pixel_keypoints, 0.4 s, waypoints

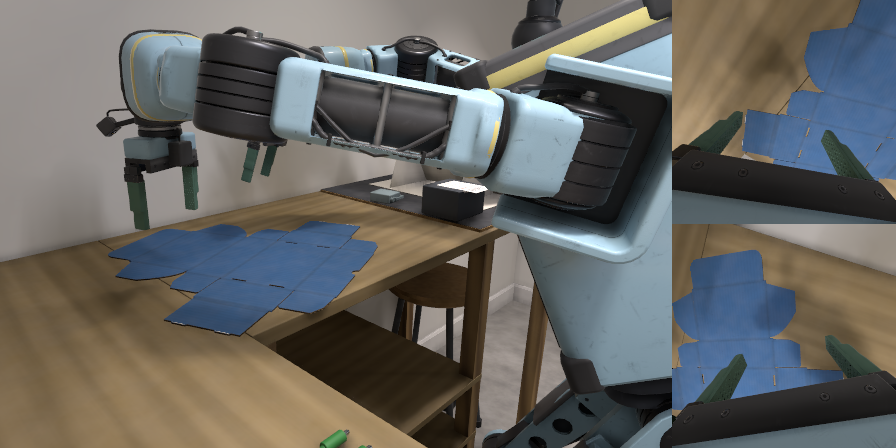R -179 -115 1114, -29 92 25, 20 -20 96, 110. L -268 -20 787, -1 95 30, 35 -28 89, 110. Base. Camera 359, 0 -96 -30

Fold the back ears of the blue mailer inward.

R442349518430436528456420518 L325366500357464500304495500 B500500500
